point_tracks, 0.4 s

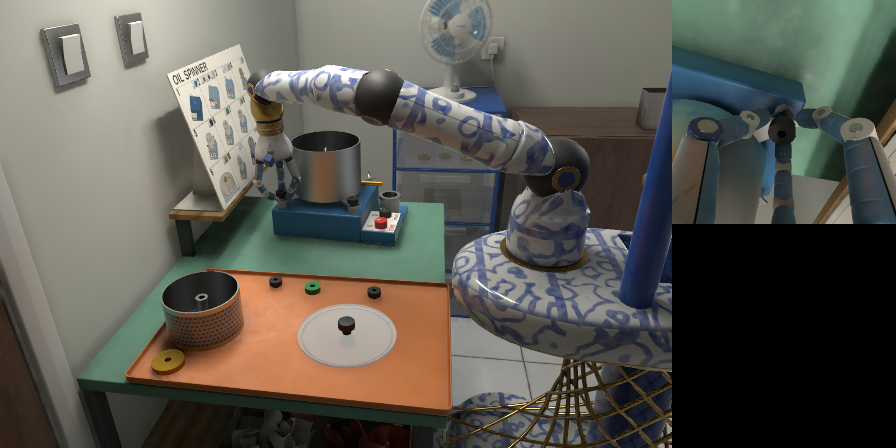R -133 -76 1258, 9 88 46, -86 -16 48, 30, tips 0 -24 146, 19 11 146, -21 11 147. Base. Camera 594, -4 -90 -44
0: (272.0, 143.5, 1.202)
1: (288.1, 192.7, 1.246)
2: (271.0, 189.9, 1.270)
3: (0.000, -0.024, 0.146)
4: (0.019, 0.011, 0.146)
5: (-0.021, 0.011, 0.147)
base: (0.000, 0.000, 0.000)

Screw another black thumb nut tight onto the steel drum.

0: (269.9, 144.1, 1.198)
1: (289.8, 192.1, 1.244)
2: (271.7, 189.8, 1.271)
3: (0.000, -0.025, 0.146)
4: (0.022, 0.012, 0.147)
5: (-0.022, 0.012, 0.147)
